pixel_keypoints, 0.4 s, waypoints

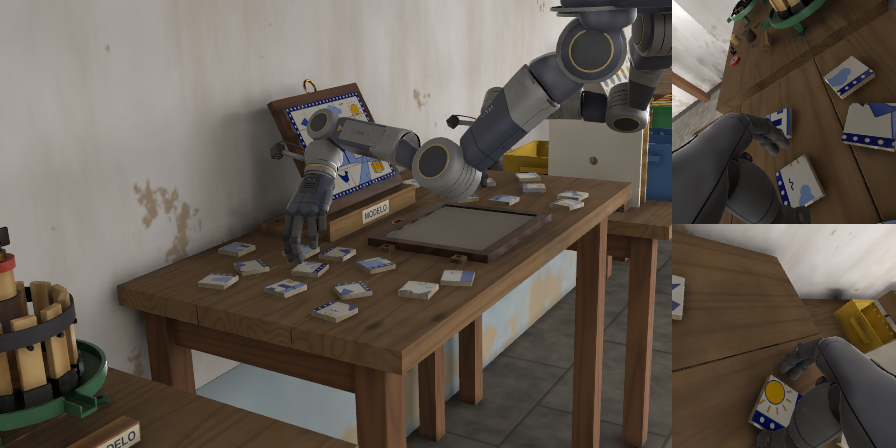R 375 -118 2200, 5 96 28, -6 -28 96, 68, tips 15 5 125, 24 88 126, 6 88 125, -10 41 66, -21 39 60. L -59 47 1591, 5 96 26, 37 -26 89, 68, tips 15 -5 124, 24 -88 125, 6 -89 125, -10 -41 67, -21 -39 60. Base. Camera 522, -5 -96 -27

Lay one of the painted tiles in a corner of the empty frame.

R642364500645438502638427498t501507500i500494500m500492500l500500500 L464443500478525502457547498t500500501i500499500m500500500r500500500l501500500
